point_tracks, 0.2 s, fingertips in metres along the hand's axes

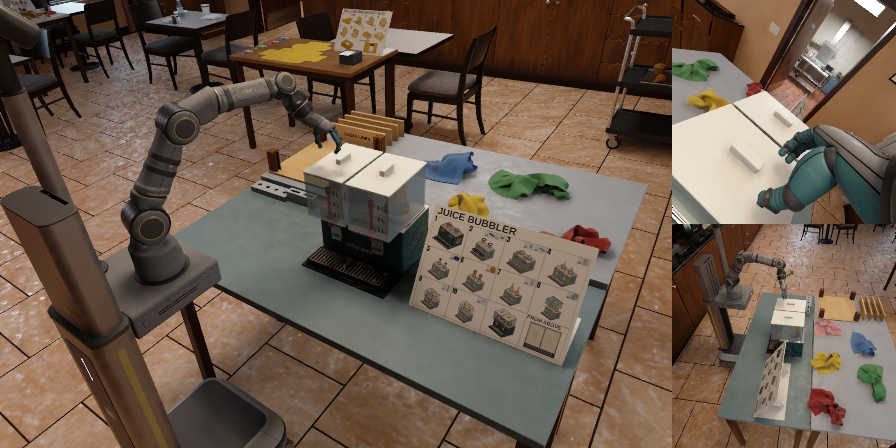R -22 -225 1452, 17 73 66, 84 25 -49, 48, tips 13 9 105, 18 69 105, 3 70 106. Base. Camera 1005, -7 -83 -55
0: (319.8, 109.6, 1.373)
1: (318.0, 143.8, 1.469)
2: (337.3, 147.9, 1.436)
3 thumb: (0.013, 0.009, 0.105)
4 index: (0.018, 0.069, 0.105)
5 middle: (0.003, 0.070, 0.106)
base: (0.000, 0.000, 0.000)

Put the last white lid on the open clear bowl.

0: (304.9, 112.6, 1.353)
1: (303.7, 147.1, 1.449)
2: (323.3, 151.5, 1.416)
3 thumb: (0.013, 0.008, 0.105)
4 index: (0.018, 0.070, 0.105)
5 middle: (0.004, 0.070, 0.105)
